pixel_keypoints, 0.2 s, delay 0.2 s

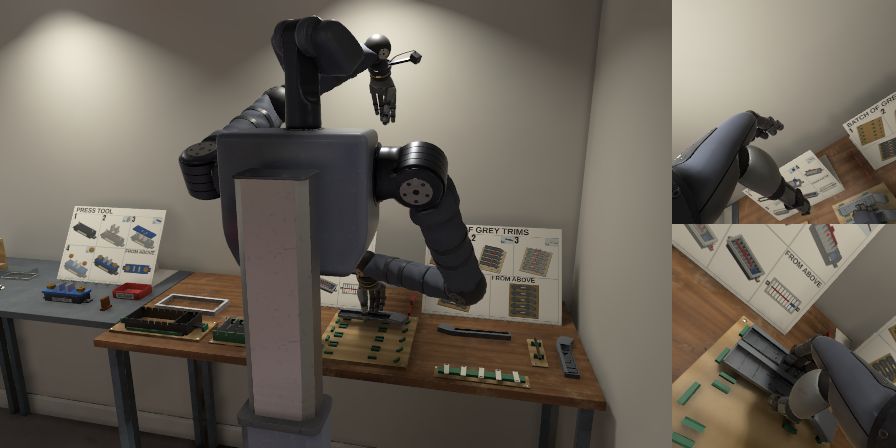R 92 270 1557, 1 97 25, 21 -25 95, 31, tips 14 22 124, 21 68 125, 3 68 126, -13 70 122, -28 65 109. L 155 -309 1525, 2 97 25, -25 25 -94, 96, tips 15 12 123, 21 -106 124, 4 -106 125, -13 -107 122, -28 -104 102. Base. Camera 705, -2 -97 -25

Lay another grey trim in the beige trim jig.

R529584502529644507530636498t500518496i500490498m500495498r500498499l500501500 L551281500 B500500500
